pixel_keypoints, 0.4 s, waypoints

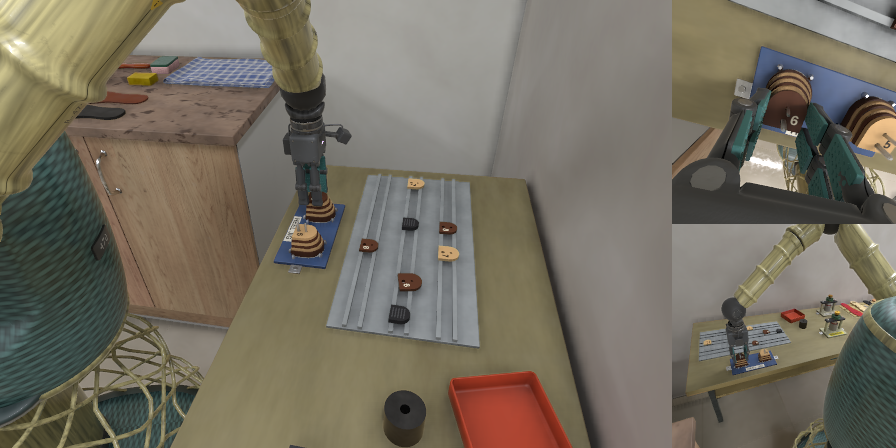R -50 -71 961, 5 79 61, -19 60 -78, 40. Base. Camera 591, -4 -79 -61

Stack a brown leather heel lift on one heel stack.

R472375500480436504472463495 B500500500
